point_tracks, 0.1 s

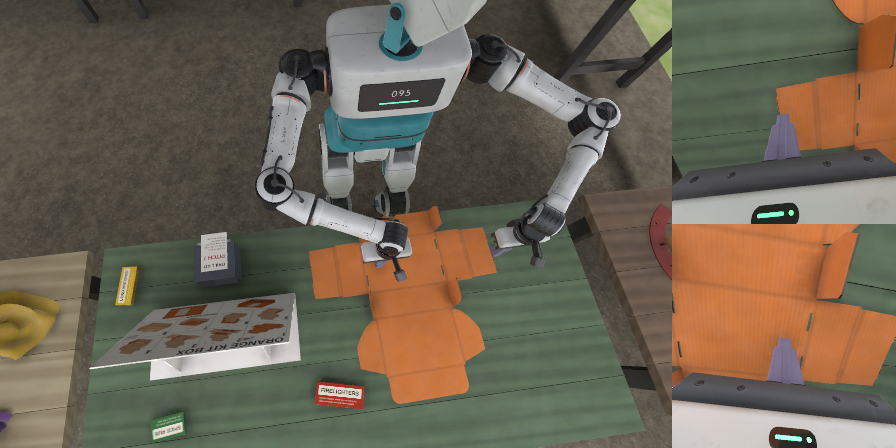R 132 122 1058, -2 35 94, -99 12 -7, 0. L 489 84 1046, -2 36 93, -99 12 -7, 0. Base. Camera 1053, 1 -35 -94
0: (383.6, 251.7, 0.946)
1: (380.8, 261.9, 1.059)
2: (374.4, 262.7, 1.057)
10: (515.0, 238.1, 0.934)
11: (491.9, 251.0, 1.045)
12: (498.1, 250.2, 1.046)
base: (0.000, 0.000, 0.000)

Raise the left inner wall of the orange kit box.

0: (382.9, 253.4, 0.959)
1: (380.4, 263.3, 1.072)
2: (374.1, 264.1, 1.071)
10: (517.9, 233.0, 0.956)
11: (494.9, 246.0, 1.068)
12: (501.1, 245.2, 1.069)
